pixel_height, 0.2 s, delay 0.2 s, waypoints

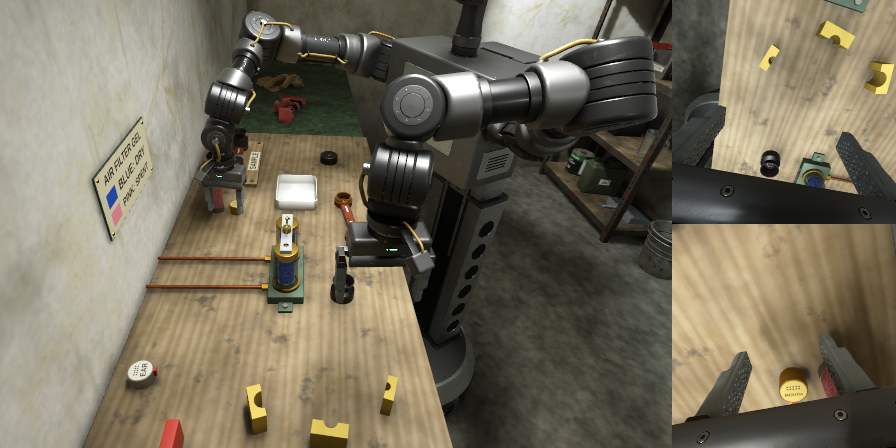R -248 643 931, 0 100 0, -99 0 11, 68. L 98 466 467, 0 100 0, -100 0 -10, 110. Base. Camera 707, 4 59 81, 100 -7 0

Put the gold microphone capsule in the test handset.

R229201058500437499500 L378292241 B500500500
